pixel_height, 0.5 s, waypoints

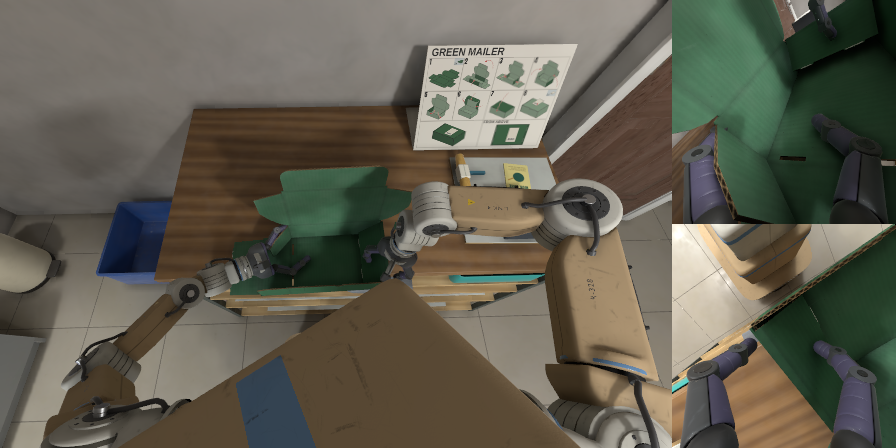R 128 755 227, -13 99 -4, -85 -9 52, 67, tips 0 -40 146, 0 43 147. L -93 779 298, 86 22 47, 33 47 -82, 80, tips 0 41 146, 0 -56 145. Base. Camera 810, 0 91 42, 100 0 0

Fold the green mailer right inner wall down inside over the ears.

R382263044506474504476t500509500i500485499 L300247014502500505502t500509500i500508502 B500500500
